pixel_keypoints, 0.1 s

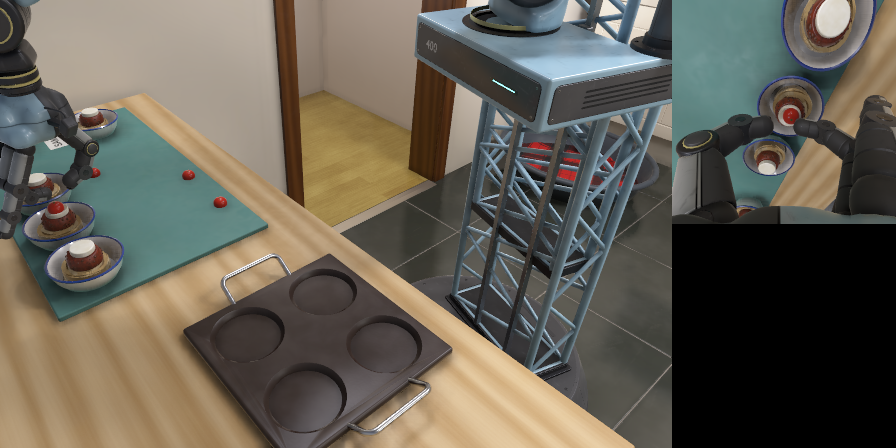R -452 -53 877, 1 81 59, -57 49 -66, 23, tips 0 -25 158, 30 107 171, 0 22 159, -30 114 166. Base. Camera 552, -1 -81 -59

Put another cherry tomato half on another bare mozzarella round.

R239331513275422514246441509t500495500i500514490m500505500r500509492 B500500500
